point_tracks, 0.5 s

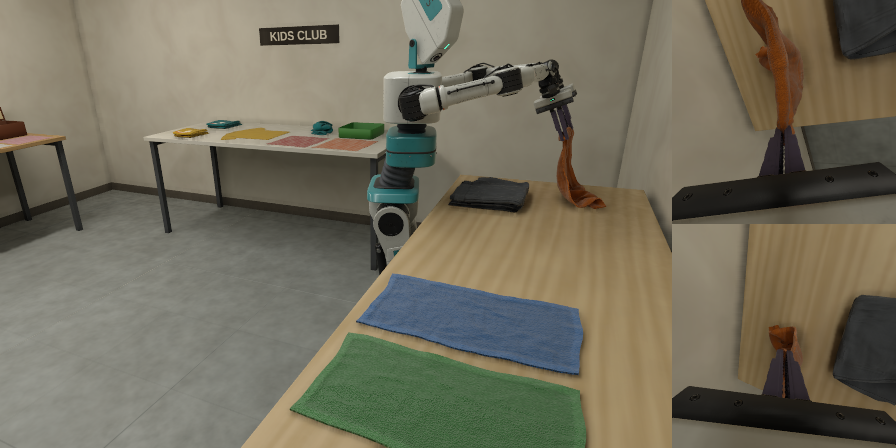R 867 -331 1786, 38 91 19, -83 24 51, 5. L 972 -403 1962, 42 89 20, -75 21 63, 4. Base. Camera 1436, -3 -93 -36
0: (554.1, 105.9, 1.763)
1: (566.7, 134.9, 1.780)
2: (559.7, 137.1, 1.793)
10: (558.7, 99.6, 1.938)
11: (564.9, 127.5, 1.970)
12: (570.9, 125.6, 1.955)
base: (0.000, 0.000, 0.000)

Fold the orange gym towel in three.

0: (554.6, 96.8, 1.752)
1: (569.6, 125.0, 1.762)
2: (564.1, 127.3, 1.773)
10: (556.8, 90.6, 1.936)
11: (565.4, 118.2, 1.958)
12: (570.4, 116.1, 1.947)
